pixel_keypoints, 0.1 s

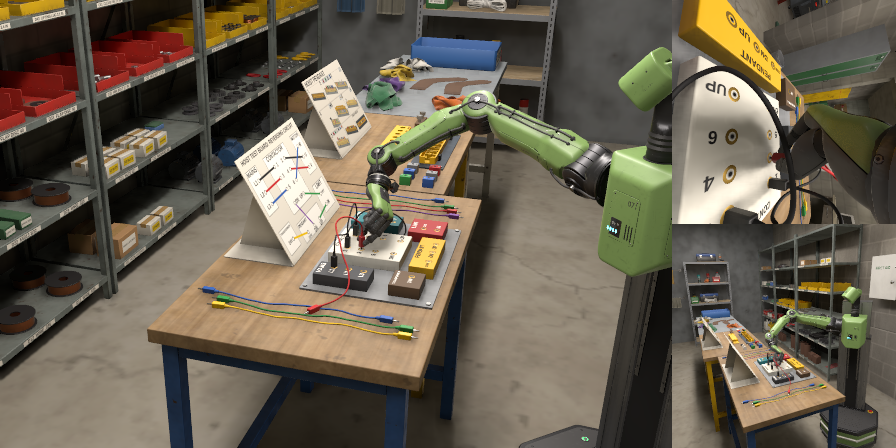R 71 37 1969, -56 83 1, 47 33 -82, 0, tips 13 37 124, 17 59 126, 6 45 63, -10 44 56. Base. Camera 1676, 1 -92 -40

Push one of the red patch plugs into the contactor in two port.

R553463500524518500528522500t505526489i504472487m500500500r500500500 B500500500
